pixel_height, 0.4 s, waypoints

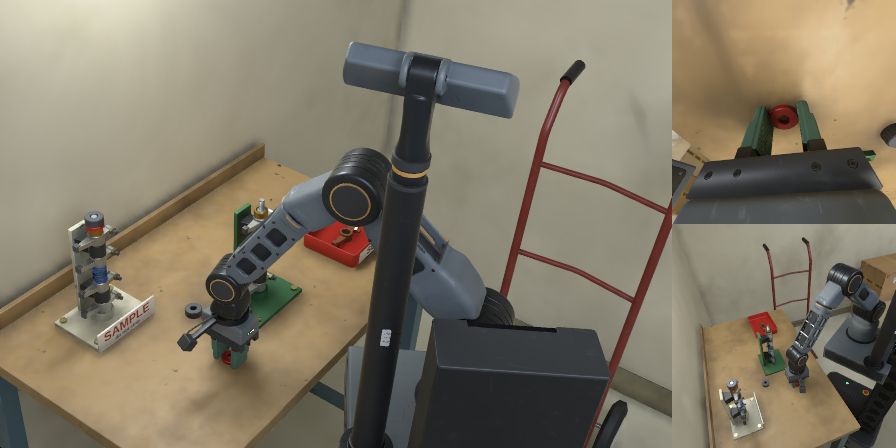R -106 1189 1183, 1 100 0, -83 1 56, 33. Base. Camera 1202, 5 59 81, 100 -8 0

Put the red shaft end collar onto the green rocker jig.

R229342041500500500467 B500500500
